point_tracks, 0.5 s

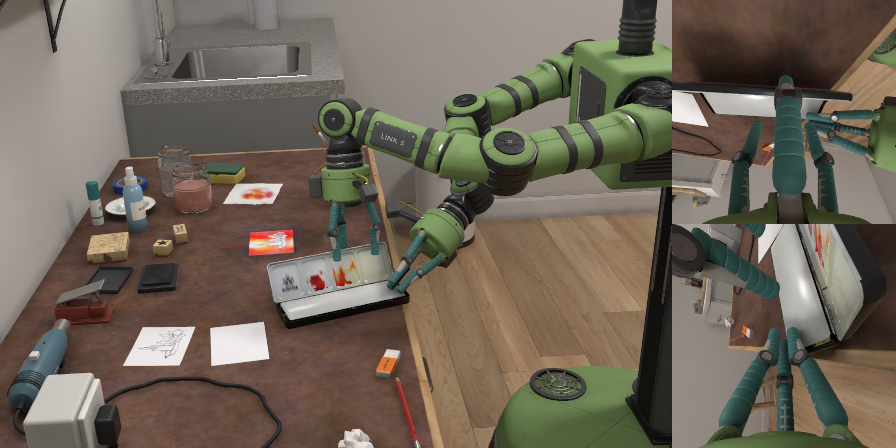R 104 100 1385, -62 68 -38, -43 12 90, 11. L 28 45 1409, 8 98 19, 65 -20 73, 66. Camera 683, -4 -92 -40
0: (436.6, 233.7, 1.431)
1: (400.5, 281.4, 1.372)
2: (391.6, 282.3, 1.399)
10: (345.3, 180.7, 1.386)
11: (366.4, 243.7, 1.441)
12: (334.8, 254.8, 1.378)

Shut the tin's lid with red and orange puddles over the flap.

0: (436.3, 235.6, 1.433)
1: (400.4, 283.9, 1.373)
2: (391.4, 284.7, 1.401)
10: (349.1, 173.4, 1.372)
11: (371.7, 241.1, 1.409)
12: (339.6, 247.1, 1.345)
